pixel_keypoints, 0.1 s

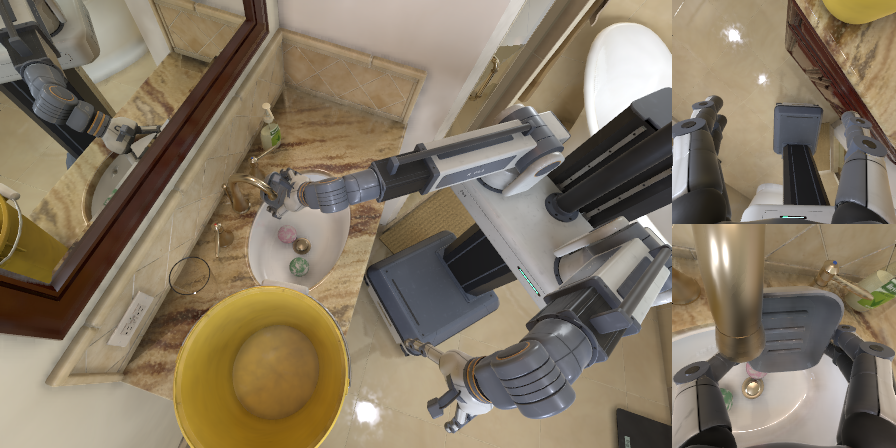R -161 -84 853, -62 -9 78, 34 -93 16, 75, tips 0 -46 145, 12 45 147, -12 48 147. L 179 293 576, -20 46 86, -45 -83 33, 126, tips 0 75 145, 12 -74 147, -12 -74 147. Camera 1736, 9 -42 -90

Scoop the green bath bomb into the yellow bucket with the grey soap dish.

R460459482427479473440441484t500525497i500476497m500475497
